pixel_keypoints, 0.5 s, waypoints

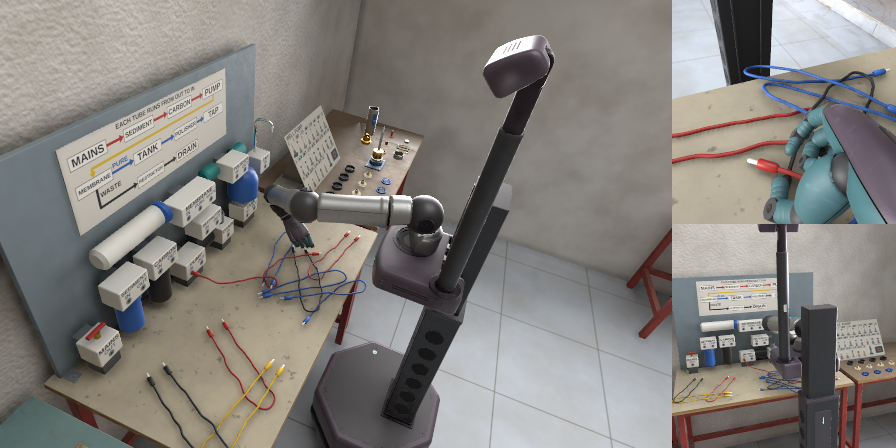R -101 72 1680, 33 59 74, 42 61 -67, 13, tips 17 27 107, 17 67 107, 7 44 74, -10 41 66, -21 39 59. Base. Camera 1161, 14 -78 -62

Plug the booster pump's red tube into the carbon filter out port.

R461501505472523506476534501t501499500i500500500m500500500r500500501l500500500 B500500500
